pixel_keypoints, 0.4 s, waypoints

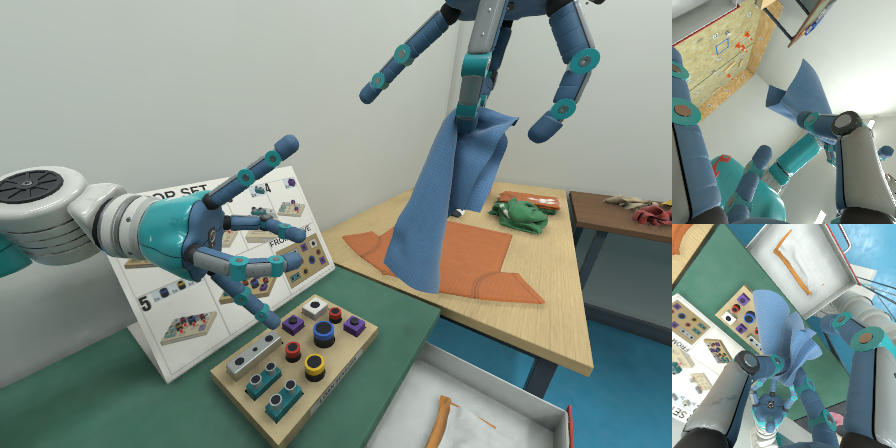R 112 -88 217, -9 91 40, -55 29 -79, 0, tips 0 -1 120, 50 0 123, 0 11 121, -98 0 107. L -44 22 252, 99 14 8, -3 -37 93, 36, tips 0 25 123, 96 0 109, 0 -25 123, -95 0 110. Base. Head 0 22. Camera 1162, 0 -93 -38

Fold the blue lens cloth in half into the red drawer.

R686098498t500507495i500500500m500489495r500500499 L360601537481555510480608494i500500500m500500500r499500499 B500500500 E500501
